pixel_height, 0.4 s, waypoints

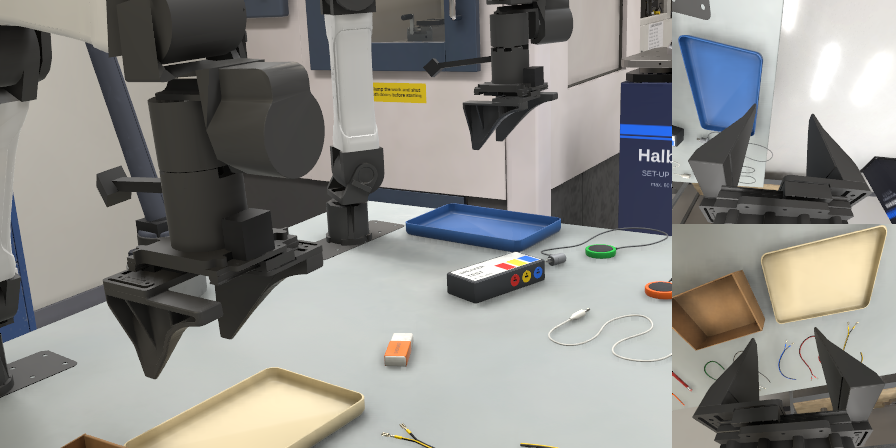R -132 267 636, 3 100 1, 63 -3 77, 75. L 224 271 1403, 1 100 -1, 64 0 77, 69. Camera 392, -2 27 96, 100 7 0

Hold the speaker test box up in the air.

R295305107497458471500 L513173087486516486495
